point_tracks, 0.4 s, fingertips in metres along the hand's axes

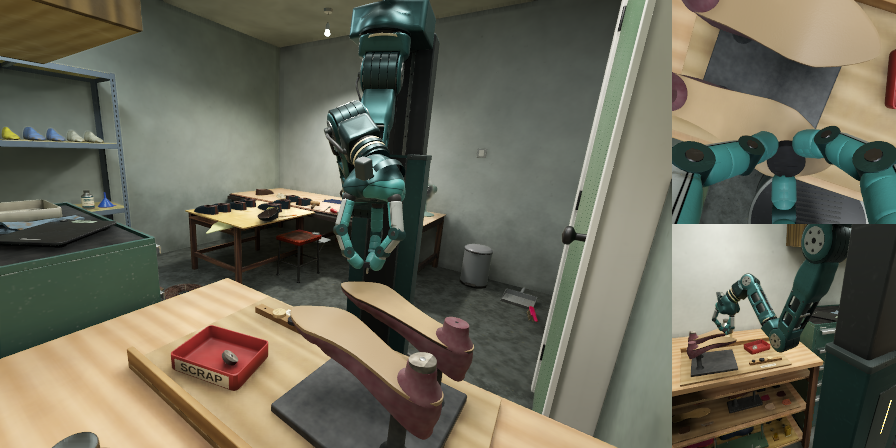R 50 55 483, -9 99 -7, -69 -1 73, 21, tips 0 -14 152, 14 8 152, -22 13 152. Base. Camera 373, 5 -97 -24
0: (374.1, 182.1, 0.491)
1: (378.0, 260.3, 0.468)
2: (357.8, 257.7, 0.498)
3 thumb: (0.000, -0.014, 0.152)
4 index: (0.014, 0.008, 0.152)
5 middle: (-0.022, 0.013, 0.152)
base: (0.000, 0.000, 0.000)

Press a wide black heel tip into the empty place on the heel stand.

0: (431.8, 187.3, 0.413)
1: (432.5, 278.0, 0.420)
2: (414.8, 273.5, 0.437)
3 thumb: (0.000, -0.003, 0.147)
4 index: (-0.003, 0.001, 0.143)
5 middle: (-0.004, 0.002, 0.144)
